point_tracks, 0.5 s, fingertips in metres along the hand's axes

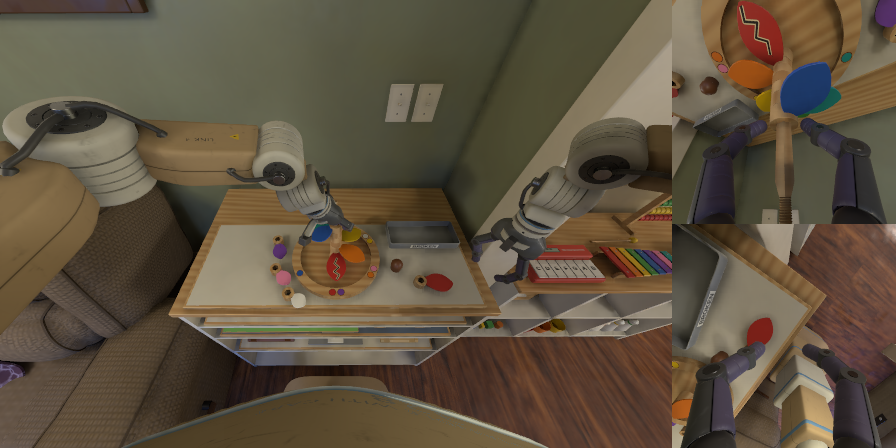R 363 102 535, 0 65 76, 52 65 -56, 43, tips 0 -30 146, 0 29 147. L -1 -3 595, 24 24 94, -88 -36 32, 38, tips 0 27 146, 0 -28 146. Base. Head 0 49. Camera 634, 0 -66 -75
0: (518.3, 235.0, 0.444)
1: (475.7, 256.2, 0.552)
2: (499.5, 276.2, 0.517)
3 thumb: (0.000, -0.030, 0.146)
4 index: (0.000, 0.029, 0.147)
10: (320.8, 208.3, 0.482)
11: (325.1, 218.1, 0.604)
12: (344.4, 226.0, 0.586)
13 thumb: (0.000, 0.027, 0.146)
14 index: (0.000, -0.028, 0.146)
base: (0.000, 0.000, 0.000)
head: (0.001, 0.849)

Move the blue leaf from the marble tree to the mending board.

0: (518.5, 235.1, 0.443)
1: (475.8, 256.3, 0.552)
2: (499.6, 276.4, 0.516)
3 thumb: (0.000, -0.031, 0.146)
4 index: (0.000, 0.030, 0.147)
10: (320.6, 210.3, 0.485)
11: (329.5, 221.4, 0.603)
12: (339.4, 225.5, 0.593)
13 thumb: (0.000, 0.005, 0.139)
14 index: (0.000, 0.002, 0.137)
head: (0.002, 0.848)
